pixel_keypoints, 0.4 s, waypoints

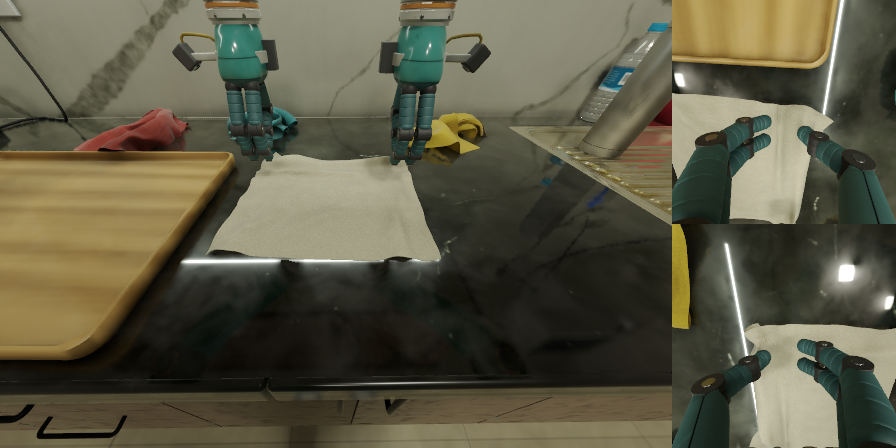R 102 -119 355, 1 75 66, 1 66 -75, 28, tips 0 -23 145, 12 22 147, -12 22 147. L -117 -127 362, 1 75 66, 1 -66 75, 28, tips 0 23 146, 12 -22 147, -12 -22 147. Base. Head 0 42. Camera 1050, 0 -74 -67

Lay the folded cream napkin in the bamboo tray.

R576292578559407552564425566t500499500i500500500m500500500 L412290573435402555428421561t500500500i500500500m500500500 B500500500
